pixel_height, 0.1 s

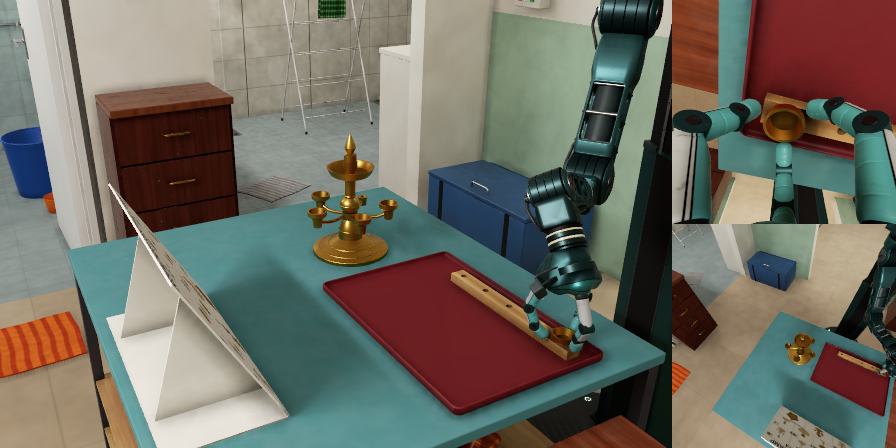R 379 636 982, 6 100 -1, -21 2 98, 52, tips 0 -34 152, 29 17 152, -30 17 152. Base. Camera 677, 0 40 92, 100 1 0

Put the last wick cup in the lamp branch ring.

R563332042500500500498t500502500i498499500m502499500
